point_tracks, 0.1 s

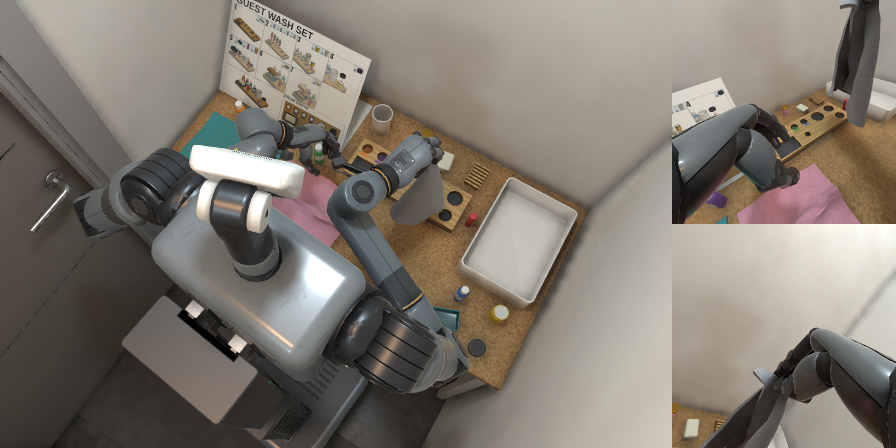R 185 -151 1158, 50 -9 86, 60 -68 -42, 1, tips 15 37 124, 24 53 126, 6 56 126, -13 47 121. L -28 -147 1338, 32 61 72, -71 66 -25, 40, tips 17 -19 123, 26 -75 125, 6 -75 124, -15 -76 121. Base. Camera 1408, 0 -36 -93
0: (401.0, 149.4, 1.054)
1: (420.5, 154.2, 1.162)
2: (427.2, 146.8, 1.153)
3: (0.015, 0.037, 0.124)
4: (0.024, 0.053, 0.126)
5: (0.006, 0.056, 0.126)
6: (-0.013, 0.047, 0.121)
10: (305.7, 125.3, 1.251)
11: (314.5, 170.1, 1.330)
12: (332.2, 154.3, 1.345)
13: (0.017, -0.019, 0.123)
14: (0.026, -0.075, 0.125)
15: (0.006, -0.075, 0.124)
16: (-0.015, -0.076, 0.121)
base: (0.000, 0.000, 0.000)

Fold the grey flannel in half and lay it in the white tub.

0: (396.7, 144.8, 1.058)
1: (417.0, 150.2, 1.165)
2: (423.5, 143.3, 1.157)
3: (0.021, 0.073, 0.106)
4: (0.022, 0.029, 0.114)
5: (0.006, 0.042, 0.120)
10: (306.4, 119.4, 1.254)
11: (320.2, 165.5, 1.325)
12: (336.8, 148.5, 1.341)
13: (0.017, -0.018, 0.123)
14: (0.026, -0.076, 0.125)
16: (-0.015, -0.075, 0.121)
